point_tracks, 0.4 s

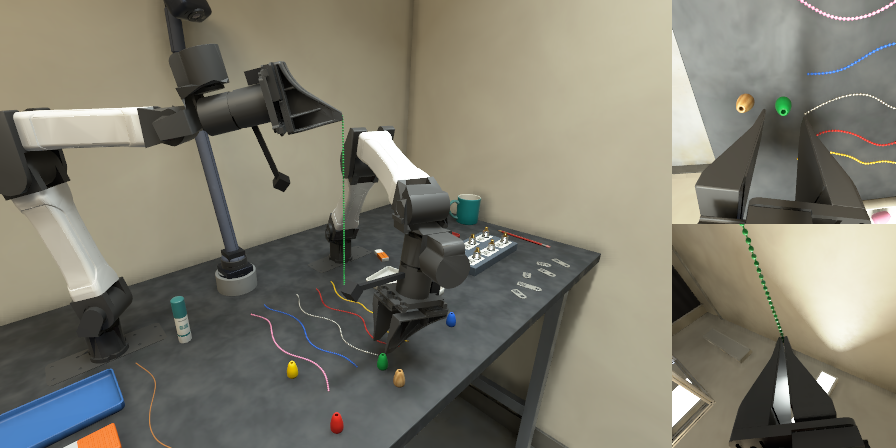R -2 -163 549, 97 -20 -10, 1 -40 92, 3. L 82 204 624, -11 96 27, -41 -29 87, 36. Camera 476, -2 -93 -36
0: (259.4, 134.2, 0.561)
1: (333.9, 117.4, 0.538)
2: (334.1, 115.5, 0.559)
10: (392.3, 276.8, 0.591)
11: (374.0, 330.9, 0.648)
12: (390.7, 349.3, 0.600)

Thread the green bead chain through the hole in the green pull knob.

0: (259.4, 134.2, 0.561)
1: (334.0, 117.5, 0.539)
2: (334.1, 115.7, 0.559)
10: (392.1, 284.9, 0.596)
11: (374.3, 339.0, 0.651)
12: (391.0, 357.4, 0.602)
